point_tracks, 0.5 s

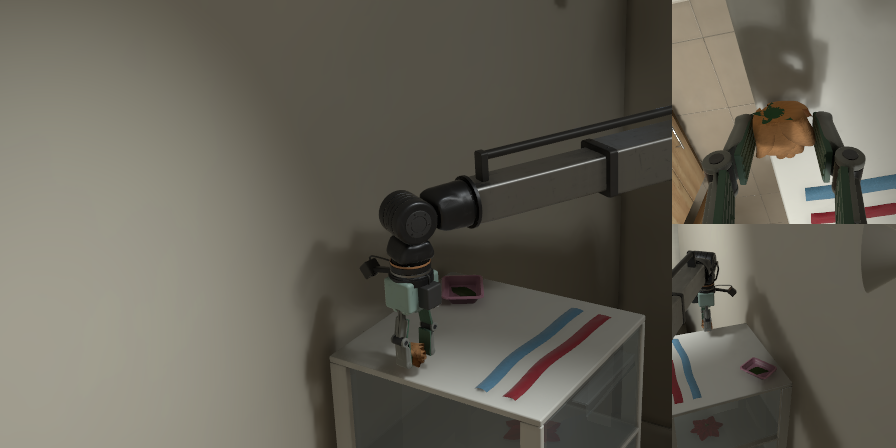R 126 202 1630, 8 93 36, 71 -30 64, 42. Camera 1708, -7 -93 -36
0: (410.5, 281.6, 1.587)
1: (401.3, 358.3, 1.610)
2: (427.3, 343.3, 1.649)

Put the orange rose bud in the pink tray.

0: (413.6, 263.9, 1.594)
1: (404.9, 340.7, 1.616)
2: (429.7, 325.9, 1.657)
